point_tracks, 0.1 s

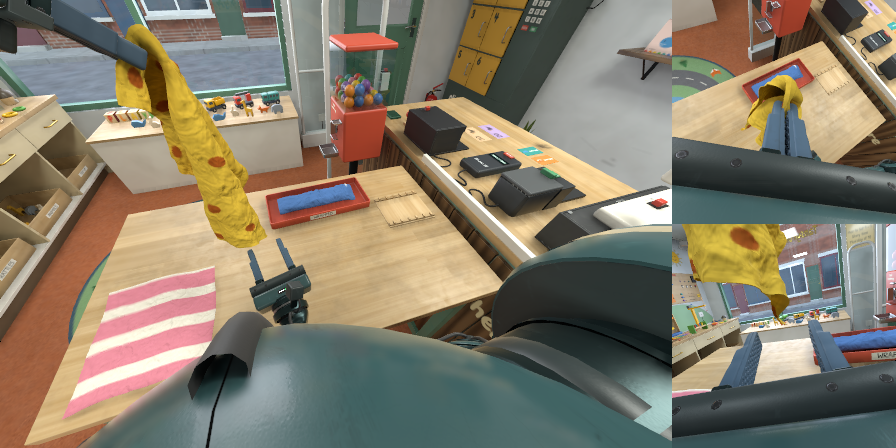R -155 58 498, -47 -78 42, 88 -36 31, 53. L -229 -187 247, 33 -8 94, 90 31 -29, 2. Base. Head -20 48. Camera 1360, 0 -67 -74
0: (285.5, 298.9, 0.447)
1: (249.0, 255.8, 0.487)
2: (281.1, 242.8, 0.509)
10: (-113.4, -73.2, 0.134)
11: (133.9, 54.0, 0.244)
12: (121.2, 52.2, 0.250)
base: (0.000, 0.000, 0.000)
head: (-0.350, 0.839)

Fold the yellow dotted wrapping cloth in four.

0: (281.1, 289.8, 0.455)
1: (245.5, 248.1, 0.495)
2: (277.3, 235.6, 0.517)
10: (-113.0, -72.8, 0.134)
11: (133.3, 54.0, 0.244)
12: (121.8, 52.3, 0.250)
